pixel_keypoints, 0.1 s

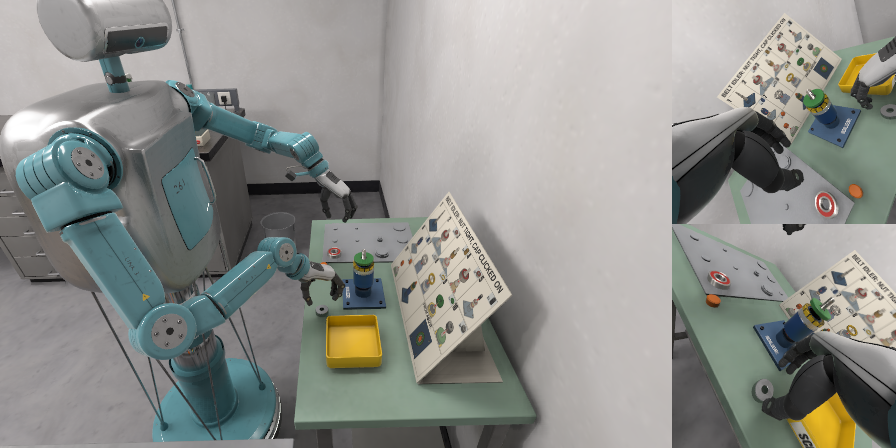R -39 197 960, 3 85 53, 92 -23 32, 53, tips 15 13 124, 22 81 126, 3 81 125. L 4 -24 1065, 2 85 53, -92 -18 34, 38, tips 15 -20 124, 21 -73 125, 4 -73 125. Base. Camera 1552, -3 -85 -53

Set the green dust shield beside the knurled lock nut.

R485528474471592472503577479t500491500i499508500m501509500 L499432500490484502510489499t500500500m500500500 B500500500
